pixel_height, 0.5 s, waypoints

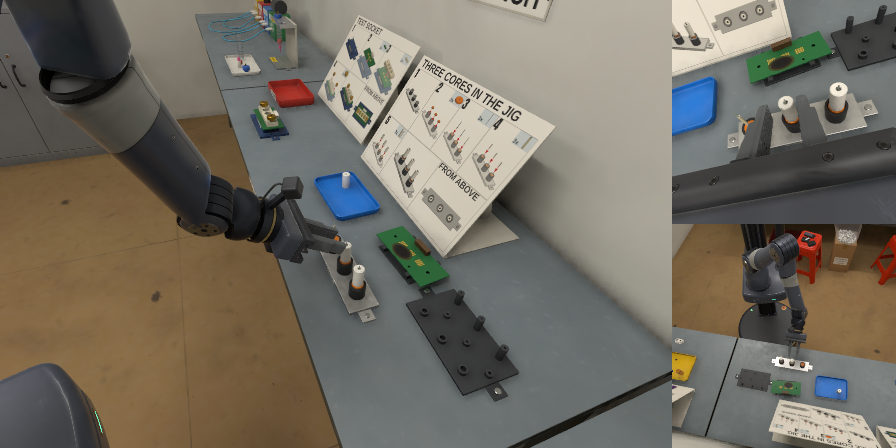R 9 425 462, 79 53 30, 35 0 -94, 28. Base. Camera 516, 2 64 77, 100 -3 0

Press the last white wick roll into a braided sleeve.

R339172105500497500500 B500500500
